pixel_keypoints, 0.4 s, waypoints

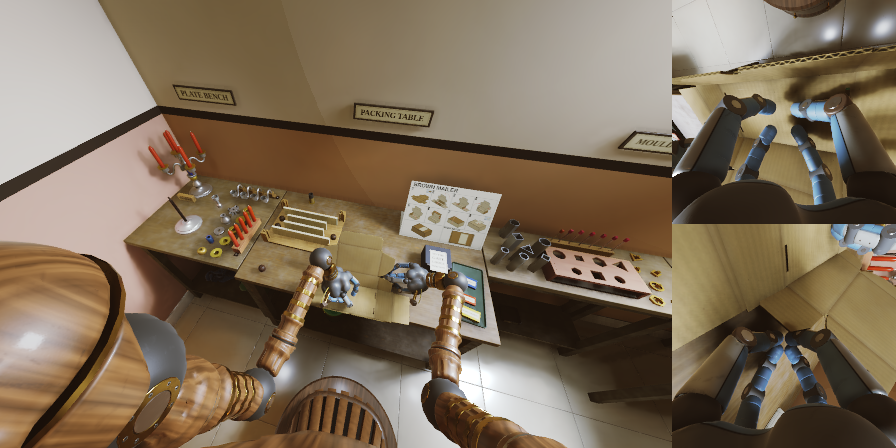R 254 246 1043, -69 9 71, -8 -100 6, 10, tips 0 -15 179, 14 1 179, 0 15 179, -15 0 179. L 47 319 983, 36 69 63, -87 49 -3, 37, tips 0 27 177, 29 0 179, 0 -29 179, -29 0 179. Base. Camera 1755, 0 -66 -75

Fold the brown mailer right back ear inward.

R580588484554593472554587471t500500501i500498500m500500500r500500500 L499588513501616510517602511t500527509i500500500m500500500r480500506 B500500500
